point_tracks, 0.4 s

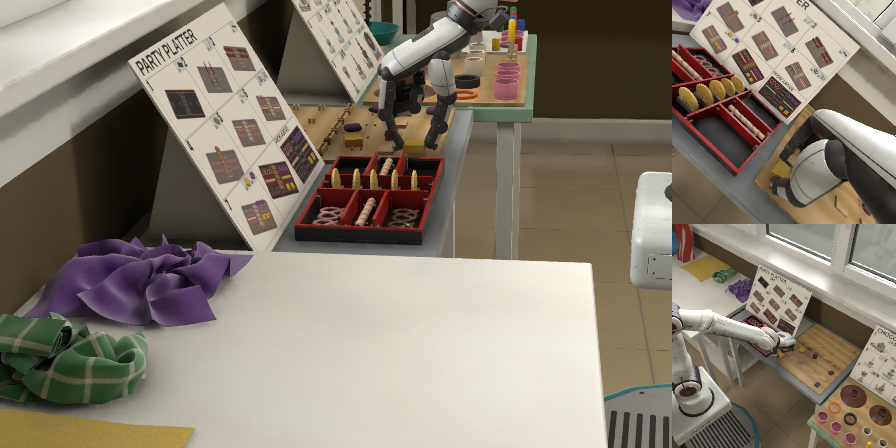R 126 -138 1754, 3 93 35, -100 2 2, 16, tips 21 41 176, 21 93 178, 9 62 95, -14 57 85, -30 57 77. Base. Camera 1266, -4 -93 -35
0: (413.5, 63.3, 1.712)
1: (424.7, 136.7, 1.754)
2: (402.6, 137.2, 1.754)
3: (0.021, 0.041, 0.176)
4: (0.021, 0.093, 0.178)
5: (0.009, 0.062, 0.095)
6: (-0.014, 0.057, 0.085)
7: (-0.030, 0.057, 0.077)
base: (0.000, 0.000, 0.000)

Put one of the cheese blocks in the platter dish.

0: (416.5, 54.1, 1.687)
1: (423.9, 129.1, 1.727)
2: (411.0, 128.9, 1.731)
3: (0.022, 0.046, 0.175)
4: (0.022, 0.088, 0.177)
5: (0.009, 0.063, 0.094)
6: (-0.014, 0.058, 0.084)
7: (-0.030, 0.058, 0.076)
